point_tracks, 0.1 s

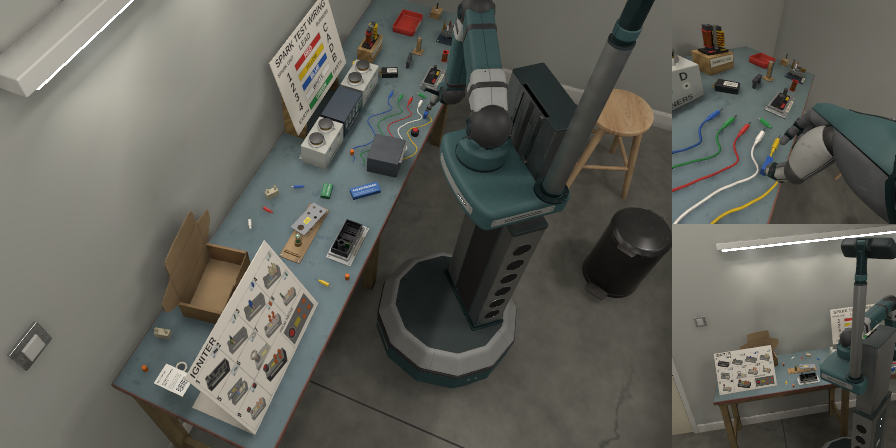R 349 -442 2185, -35 39 85, 43 -74 51, 22, tips 15 21 125, 15 72 125, 6 44 74. Base. Camera 1614, 0 -57 -82
0: (446.3, 83.6, 2.083)
1: (427.7, 106.4, 2.174)
2: (431.7, 99.2, 2.196)
3: (0.015, 0.021, 0.125)
4: (0.015, 0.072, 0.125)
5: (0.006, 0.044, 0.074)
base: (0.000, 0.000, 0.000)

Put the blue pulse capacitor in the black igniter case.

0: (446.1, 84.4, 2.087)
1: (427.6, 107.2, 2.178)
2: (431.6, 99.9, 2.200)
5: (0.006, 0.043, 0.074)
